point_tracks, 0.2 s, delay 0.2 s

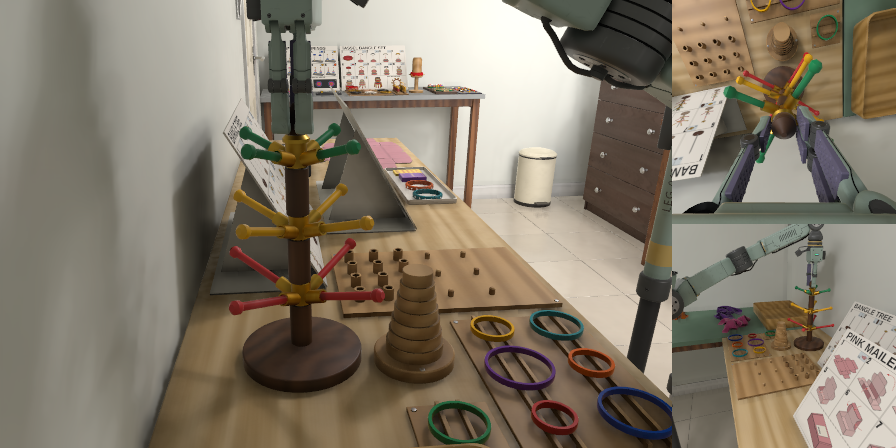R -45 -124 612, 0 94 33, -10 33 -94, 32. Base. Camera 399, 0 -94 -34
0: (291.8, -2.2, 0.572)
1: (298.4, 109.8, 0.637)
2: (290.7, 116.3, 0.588)
base: (0.000, 0.000, 0.000)

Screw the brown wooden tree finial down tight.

0: (291.6, -2.3, 0.573)
1: (294.0, 109.1, 0.642)
2: (295.5, 117.0, 0.583)
